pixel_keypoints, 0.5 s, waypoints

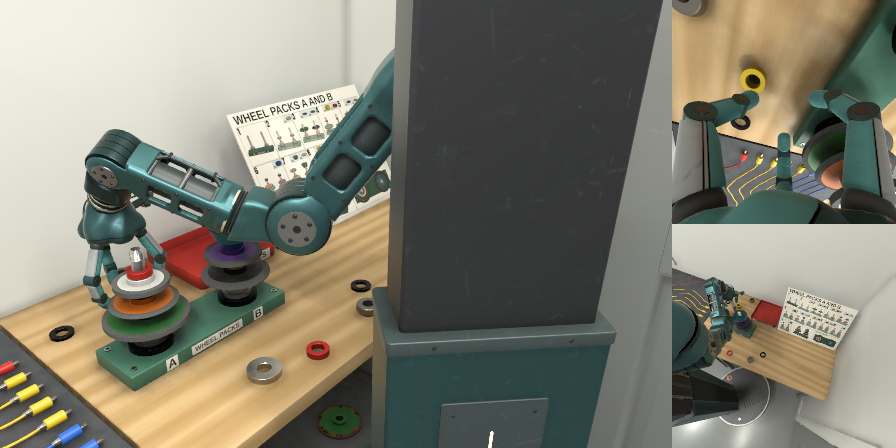R -344 102 924, 2 91 41, 67 29 -68, 67, tips 0 -42 152, 36 21 152, -37 21 152. Base. Camera 541, -1 -91 -41

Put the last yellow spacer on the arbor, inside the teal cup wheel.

R266483538269567533288594540t500503500i497498500m503498500 B500500500
